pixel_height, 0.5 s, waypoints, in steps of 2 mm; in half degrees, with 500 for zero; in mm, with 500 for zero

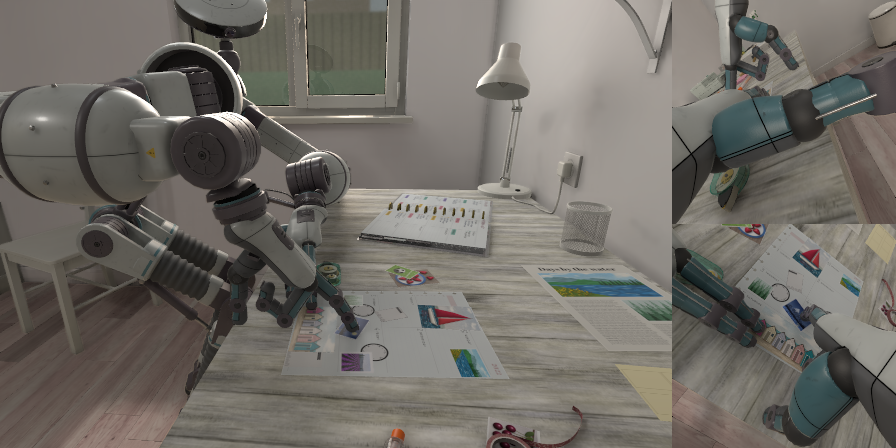R -109 309 470, -36 93 1, 93 36 -4, 70, tips 27 26 152, 39 182 111, 7 50 80. L -68 360 654, 3 97 -25, -8 26 96, 119, tips 154 -1 39, 37 -177 119, 6 -177 137. Camera 1091, 0 32 95, 100 1 0

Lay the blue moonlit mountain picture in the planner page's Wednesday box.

R272332390500493501499t500499500i499500501m500500500 L302293364502500501500t500500500i500500500m500505504
